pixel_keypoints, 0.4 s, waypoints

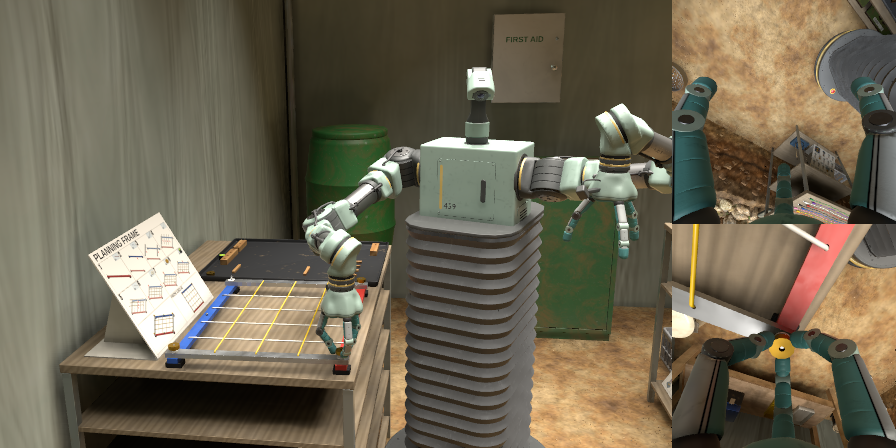R 15 287 1591, 2 97 26, 97 4 -22, 20, tips 0 -20 146, 15 7 145, -16 8 145. L 570 35 1452, 2 97 26, -86 -12 49, 142, tips 0 82 147, 71 -41 147, -71 -41 147. Base. Camera 743, -2 -97 -26

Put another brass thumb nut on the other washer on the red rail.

R504614499504683504507690494t500522488i481485486m519485487 L774440500729516500811531500 B500500500
